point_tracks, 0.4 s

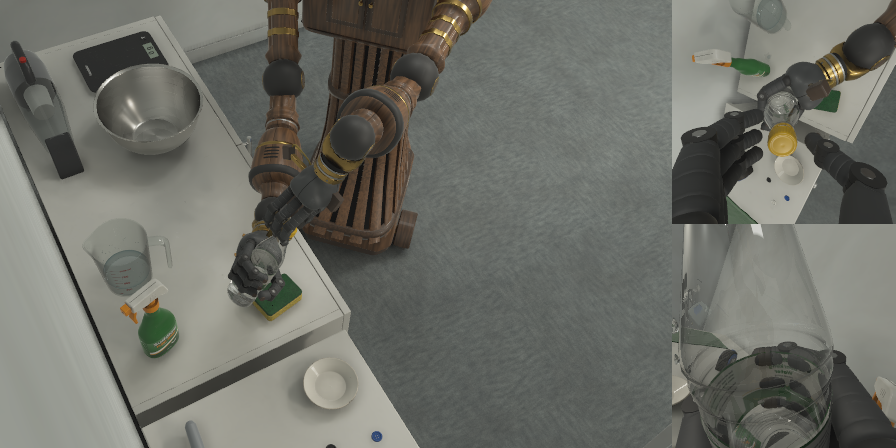R -166 121 1447, -12 60 -79, -85 -47 -22, 0, tips 0 -30 142, 23 -17 122, 0 -17 122, -23 -17 121. L -86 4 1413, -49 64 60, 62 -23 75, 44, tips 0 31 145, 23 -30 147, 0 -31 146, -23 -30 147. Camera 1473, 6 -57 -82
0: (260.9, 246.7, 1.541)
1: (252.9, 288.5, 1.449)
2: (243.6, 283.8, 1.444)
3: (0.000, -0.030, 0.142)
4: (0.023, -0.017, 0.122)
5: (0.000, -0.017, 0.122)
6: (-0.023, -0.017, 0.121)
10: (319.5, 181.8, 1.341)
11: (300.2, 220.9, 1.437)
12: (277.3, 229.0, 1.389)
13: (0.000, 0.031, 0.145)
14: (0.023, -0.030, 0.147)
15: (0.000, -0.031, 0.146)
16: (-0.023, -0.030, 0.147)

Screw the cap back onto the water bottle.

0: (260.9, 246.5, 1.541)
1: (252.8, 288.4, 1.448)
2: (243.6, 283.7, 1.444)
3: (0.000, -0.026, 0.142)
4: (0.023, -0.023, 0.115)
5: (0.000, -0.023, 0.115)
6: (-0.023, -0.023, 0.115)
10: (317.6, 180.7, 1.339)
11: (293.1, 215.3, 1.436)
12: (280.4, 232.9, 1.385)
13: (0.000, 0.032, 0.144)
15: (0.000, -0.031, 0.147)
